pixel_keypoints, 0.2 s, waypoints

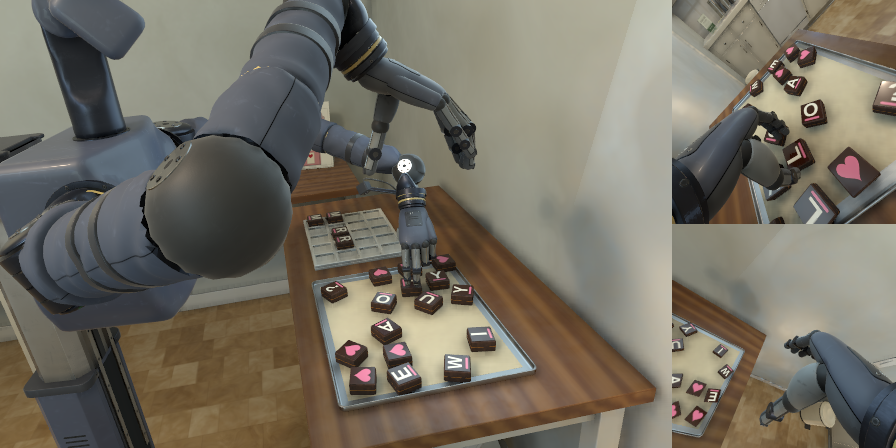R 101 -80 628, 10 91 41, 99 -11 1, 96, tips 15 -12 123, 21 106 124, 4 106 125, -13 107 122, -28 104 102. L 161 103 1069, 10 91 41, 3 -41 91, 53, tips 14 -13 125, 24 -81 125, 6 -81 125, -10 -40 66, -21 -40 59. Camera 601, -10 -91 -41

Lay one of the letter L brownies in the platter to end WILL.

R574259500 L570502505571565502575588508t501497500i500504500m500504500r500500500l500500499
